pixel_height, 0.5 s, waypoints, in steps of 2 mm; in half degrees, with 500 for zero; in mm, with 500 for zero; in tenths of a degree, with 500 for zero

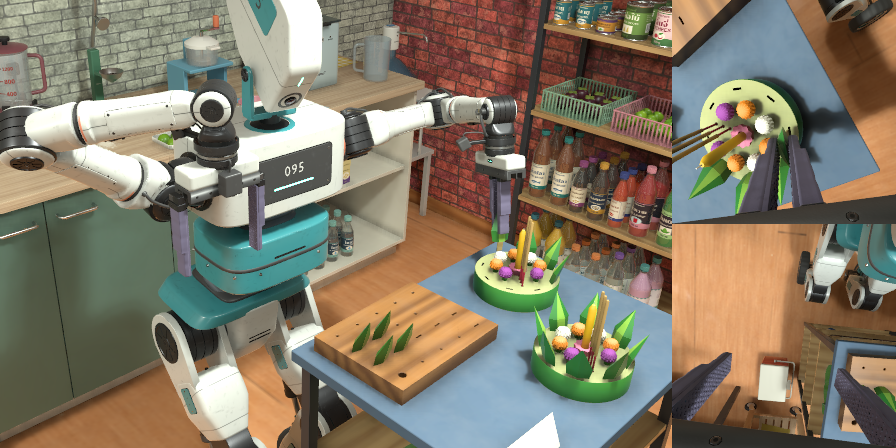R -170 645 1129, 0 100 0, 75 0 66, 128. L 388 799 1550, 9 97 -23, -36 25 90, 12. Base. Camera 1752, 1 46 89, 100 -3 0

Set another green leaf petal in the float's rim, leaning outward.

L498236464500500500488 B500500500
